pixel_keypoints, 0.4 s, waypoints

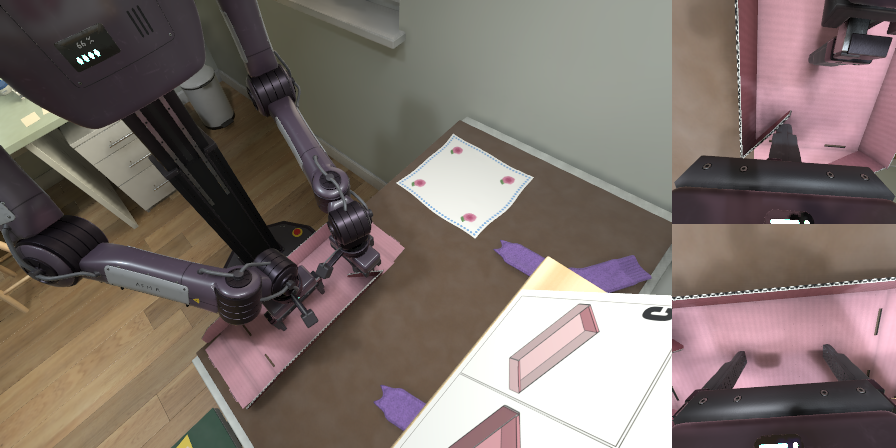R -81 195 736, 14 52 84, -72 64 -28, 109. L 53 106 753, 14 52 84, -68 -57 46, 0. Base. Camera 736, -14 -52 -84

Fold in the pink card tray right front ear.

R451597511486594511443654508 L516546479518576482524583482 B500500500
